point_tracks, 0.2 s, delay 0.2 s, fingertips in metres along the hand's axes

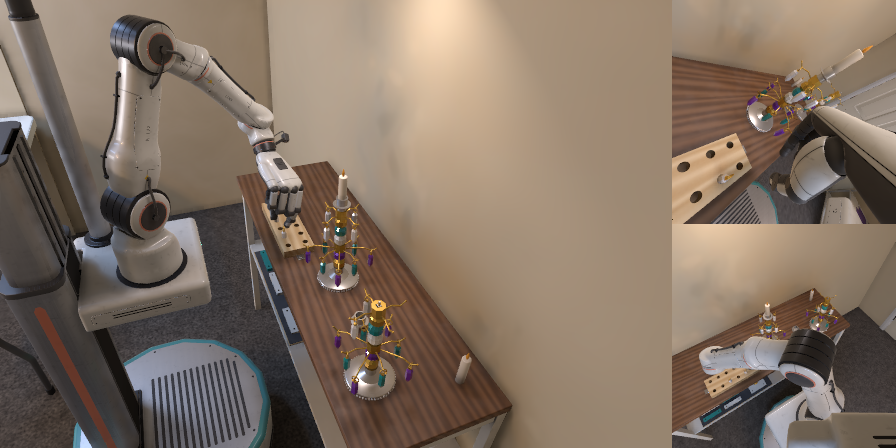R -162 -18 1334, -18 90 40, 74 39 -55, 18, tips 21 38 176, 22 94 178, 9 62 106, -14 57 94, -30 56 85. Base. Camera 945, 3 -80 -60
0: (285.5, 178.8, 1.286)
1: (275.7, 214.5, 1.344)
2: (284.4, 219.5, 1.323)
3 thumb: (0.021, 0.038, 0.176)
4 index: (0.022, 0.094, 0.178)
5 middle: (0.009, 0.062, 0.106)
6 ring: (-0.014, 0.057, 0.094)
7 little: (-0.030, 0.056, 0.085)
base: (0.000, 0.000, 0.000)

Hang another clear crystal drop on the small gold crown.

0: (284.9, 180.8, 1.349)
1: (276.4, 214.9, 1.409)
2: (285.2, 219.4, 1.389)
4 index: (0.023, 0.094, 0.178)
5 middle: (0.009, 0.061, 0.106)
